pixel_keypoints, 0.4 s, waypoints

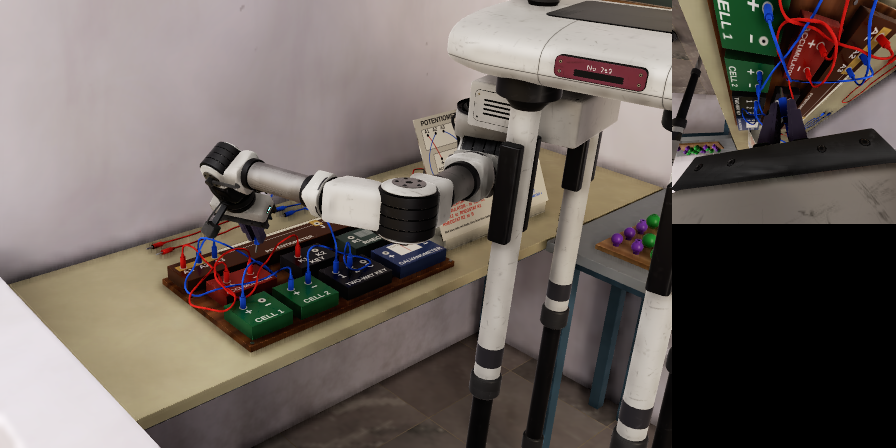R -158 22 1579, 17 56 81, -92 -19 33, 11. Base. Camera 1676, 3 -91 -42

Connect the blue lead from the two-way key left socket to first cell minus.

R410539502428572512418571507 B500500500
